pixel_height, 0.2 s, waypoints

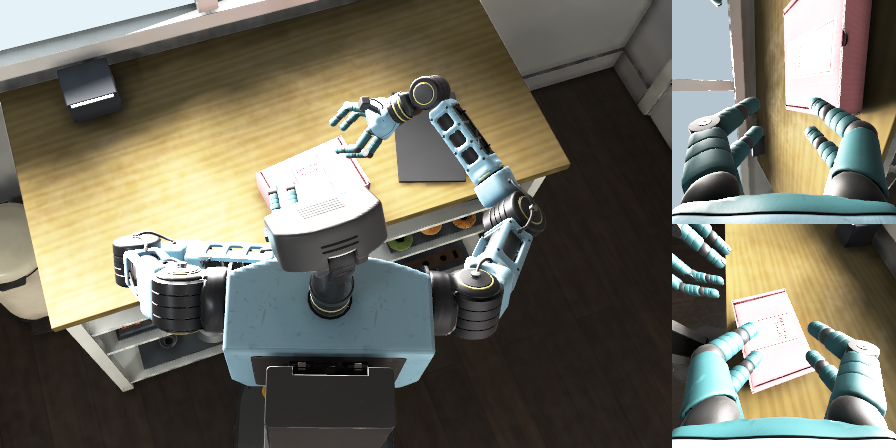R 86 1405 859, -75 66 -10, -18 -6 98, 49, tips 19 -33 131, 19 33 131, -19 33 131, -19 -34 131. L -33 1437 721, -9 51 86, 22 85 -48, 50, tips 19 33 131, 19 -33 131, -19 -33 131, -19 33 131. Base. Camera 1600, 5 91 42, 100 -5 0

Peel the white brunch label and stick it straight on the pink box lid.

R342137194500500500501t500500500i500500500r500500500 L280182201500501500499t500500501i500500500m500500500r500500500 B500500499
